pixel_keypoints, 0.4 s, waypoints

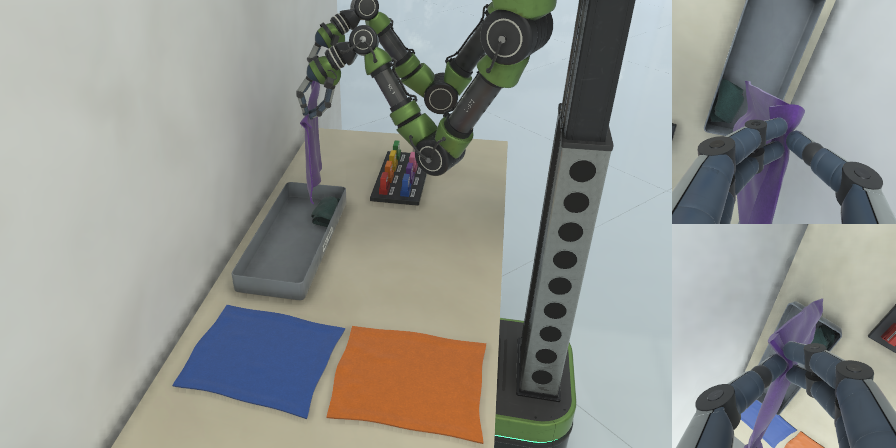R -52 -444 1888, -32 85 42, 89 12 43, 0, tips 0 -6 147, 12 8 147, -12 8 147. L -70 -305 1711, -34 81 48, -94 -23 -26, 0, tips 0 11 146, 12 -6 147, -12 -7 147. Base. Camera 1080, -4 -83 -55

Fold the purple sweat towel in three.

R494218502479276502485278502t500518491i500487494m500487494 L488269501470329501477332501t500484493i500512495m500512494 B492521495
